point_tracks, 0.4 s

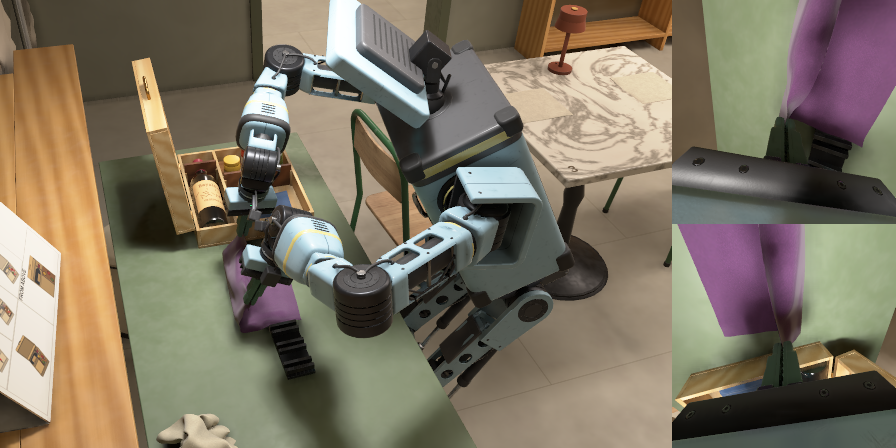R -219 14 1730, -26 69 67, -91 7 -42, 2. L -182 158 1573, -45 75 49, 87 24 43, 2. Base. Camera 1192, 3 -78 -62
0: (250.9, 192.4, 1.649)
1: (246.0, 228.8, 1.734)
2: (237.2, 229.5, 1.725)
10: (272.3, 255.9, 1.515)
11: (254.3, 298.0, 1.578)
12: (244.7, 295.9, 1.568)
base: (0.000, 0.000, 0.000)

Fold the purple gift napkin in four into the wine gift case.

0: (265.5, 201.7, 1.673)
1: (259.7, 237.2, 1.758)
2: (251.7, 237.8, 1.750)
10: (284.9, 263.4, 1.534)
11: (267.3, 304.8, 1.598)
12: (256.6, 302.6, 1.587)
